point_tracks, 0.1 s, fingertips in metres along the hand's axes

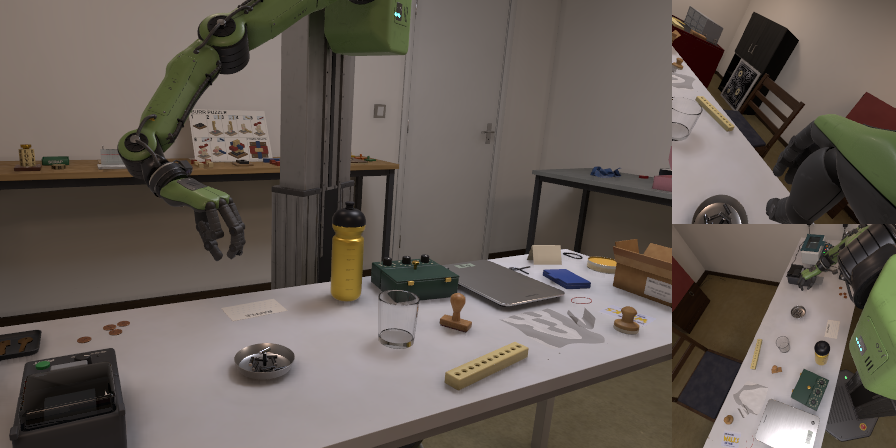R -184 44 844, 28 95 11, 82 -18 -55, 24, tips 15 26 125, 24 65 126, 6 65 125, -10 40 66. Base. Camera 1196, 4 -97 -24
0: (202.3, 180.3, 0.830)
1: (215.6, 251.4, 0.856)
2: (234.1, 247.4, 0.832)
3 thumb: (0.015, 0.026, 0.125)
4 index: (0.024, 0.065, 0.126)
5 middle: (0.006, 0.065, 0.125)
6 ring: (-0.010, 0.040, 0.066)
base: (0.000, 0.000, 0.000)

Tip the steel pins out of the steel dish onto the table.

0: (201.2, 181.0, 0.831)
1: (214.4, 252.1, 0.855)
2: (232.3, 248.1, 0.832)
3 thumb: (0.015, 0.028, 0.124)
4 index: (0.024, 0.063, 0.125)
5 middle: (0.006, 0.064, 0.125)
6 ring: (-0.010, 0.041, 0.066)
